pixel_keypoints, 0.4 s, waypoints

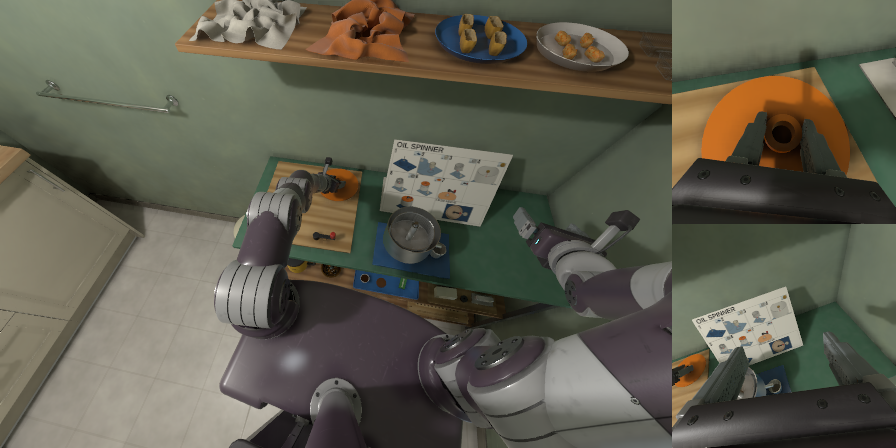R 454 -2 545, 33 -46 82, 92 35 -17, 94. L 10 -190 1123, 45 -19 87, 80 52 -30, 43. Base. Camera 924, 0 -49 -87

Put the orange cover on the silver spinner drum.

R731544500 L490426440509431445500422444 B500500500
